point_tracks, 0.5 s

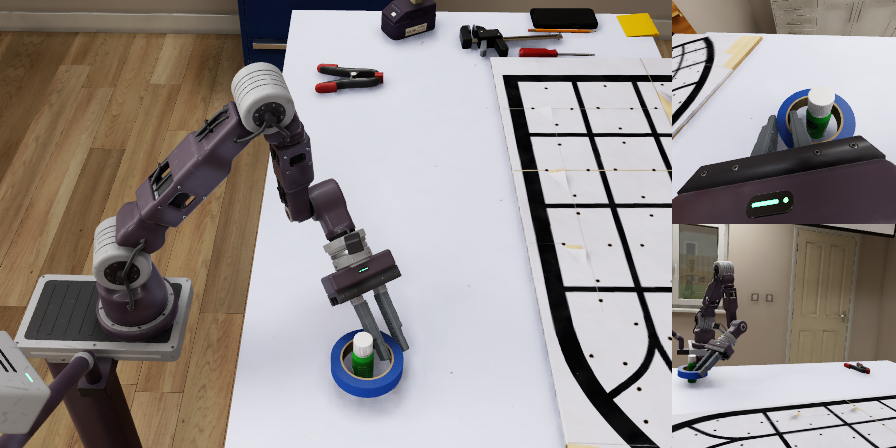R 87 193 1252, 40 91 -5, -86 36 -36, 22. Camera 1073, -1 -71 -70
0: (359.8, 276.4, 1.258)
1: (402.3, 341.5, 1.260)
2: (379.9, 352.7, 1.245)

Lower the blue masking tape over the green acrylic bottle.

0: (359.4, 289.8, 1.281)
1: (395.3, 356.6, 1.279)
2: (384.8, 362.0, 1.272)
